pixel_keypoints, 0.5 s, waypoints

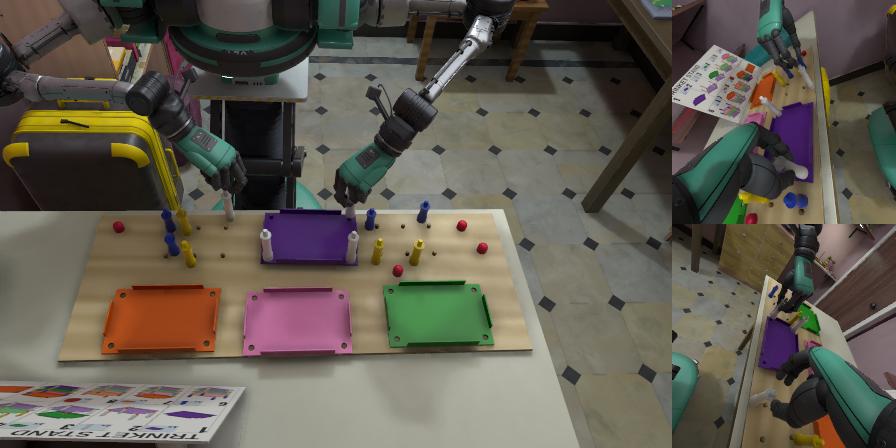R -223 -82 976, -5 61 79, 95 29 -16, 28, tips 15 26 124, 24 69 125, 6 69 125, -10 40 66, -21 39 60. L 33 -56 1006, -6 60 80, 85 -39 35, 9, tips 15 -34 124, 23 -58 125, 6 -57 125, -10 -42 56, -22 -41 51. Camera 862, 5 -60 -80

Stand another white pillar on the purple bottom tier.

R379369500377433500397441500t500500499i500500500m500500500r500500499l500500500 L522399506519459503511464506t502473489i498514495m499514493r500498499l500499500
